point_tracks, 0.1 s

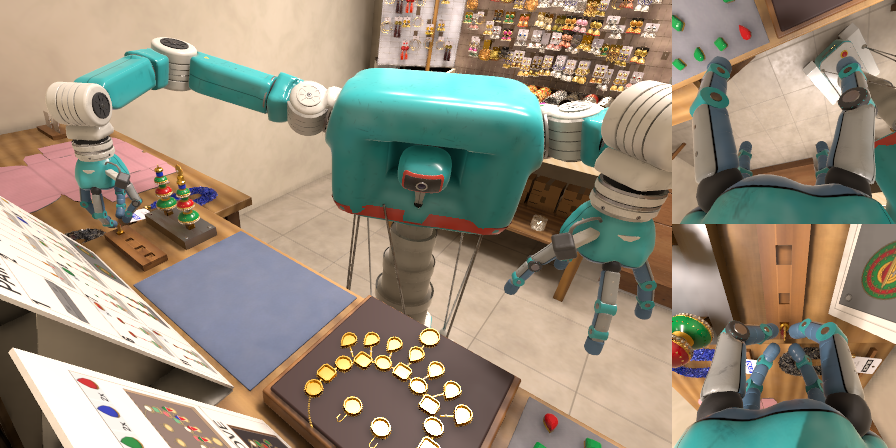R -421 -11 724, -3 85 52, -100 2 -9, 21, tips 0 -17 121, 17 0 121, 0 17 121, -16 0 121. L 292 90 460, -3 85 53, -97 -16 20, 126, tips 0 73 123, 73 0 123, 0 -73 123, -73 0 123. Base. Camera 431, 3 -85 -53
0: (96.6, 157.9, 0.661)
1: (126.3, 216.9, 0.726)
2: (104.0, 217.3, 0.722)
3: (0.000, -0.017, 0.121)
4: (0.017, 0.000, 0.121)
5: (0.000, 0.017, 0.121)
6: (-0.016, 0.000, 0.121)
10: (616.8, 212.2, 0.396)
11: (511.0, 285.5, 0.475)
12: (642.5, 309.4, 0.446)
13: (0.000, 0.073, 0.123)
14: (0.073, 0.000, 0.123)
15: (0.000, -0.073, 0.123)
16: (-0.073, 0.000, 0.123)
base: (0.000, 0.000, 0.000)

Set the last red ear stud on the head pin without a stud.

0: (98.7, 164.0, 0.668)
1: (125.4, 222.0, 0.731)
2: (108.5, 222.3, 0.729)
3: (0.000, -0.015, 0.121)
4: (0.014, 0.000, 0.120)
5: (0.000, 0.014, 0.120)
6: (-0.013, 0.000, 0.120)
10: (616.8, 212.0, 0.396)
11: (511.0, 285.4, 0.475)
12: (642.4, 309.3, 0.446)
